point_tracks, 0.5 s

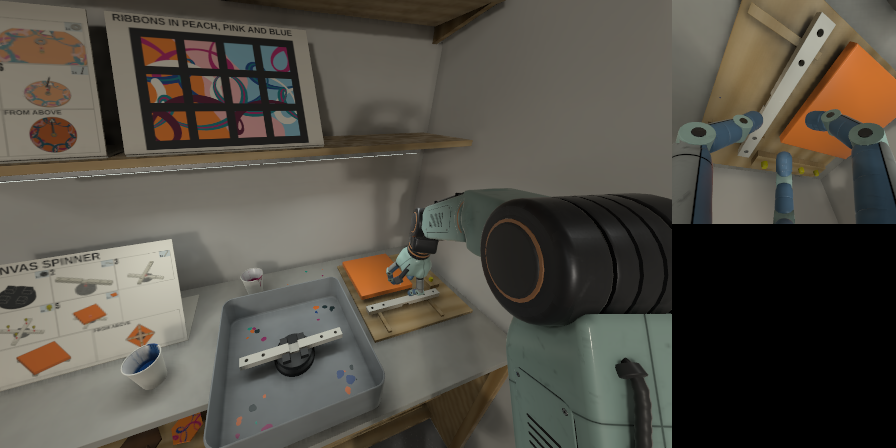R 217 184 699, -2 73 68, -30 -65 69, 49, tips 0 -32 146, 28 16 147, -28 16 146. Base. Camera 613, 0 -88 -47
0: (414.4, 257.9, 0.617)
1: (410.3, 291.5, 0.675)
2: (398.9, 273.1, 0.723)
3: (0.000, -0.032, 0.146)
4: (0.028, 0.016, 0.147)
5: (-0.028, 0.016, 0.146)
base: (0.000, 0.000, 0.000)

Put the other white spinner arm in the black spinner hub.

0: (429.6, 254.5, 0.700)
1: (429.4, 290.5, 0.729)
2: (416.7, 276.7, 0.786)
3: (0.000, -0.032, 0.147)
